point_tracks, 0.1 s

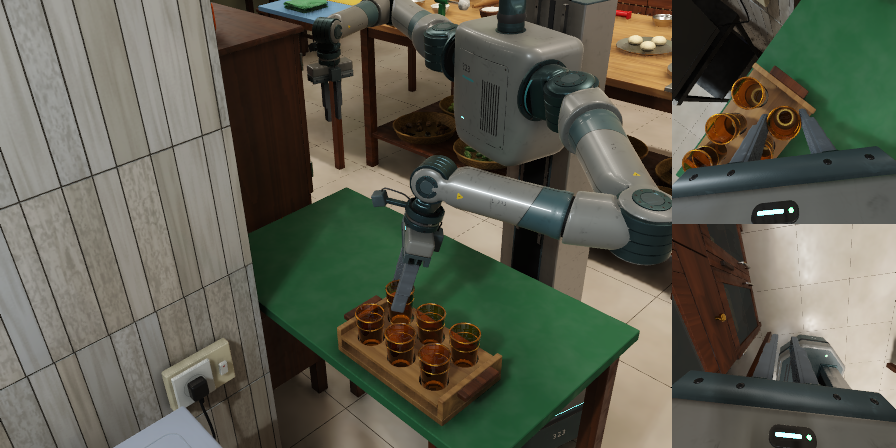R -8 -330 2031, 7 85 52, 90 -27 33, 22. L 121 136 1289, -19 83 53, 6 -53 85, 55. Base. Camera 1648, -7 -85 -52
0: (329.6, 76.6, 1.969)
1: (326.1, 116.2, 2.024)
2: (338.6, 113.3, 2.038)
10: (413.3, 243.3, 1.225)
11: (397.1, 281.8, 1.321)
12: (397.8, 305.9, 1.257)
base: (0.000, 0.000, 0.000)

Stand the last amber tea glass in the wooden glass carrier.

0: (329.7, 76.6, 1.969)
1: (326.2, 116.2, 2.024)
2: (338.6, 113.2, 2.038)
10: (413.4, 246.4, 1.228)
11: (397.2, 285.0, 1.323)
12: (397.9, 308.4, 1.261)
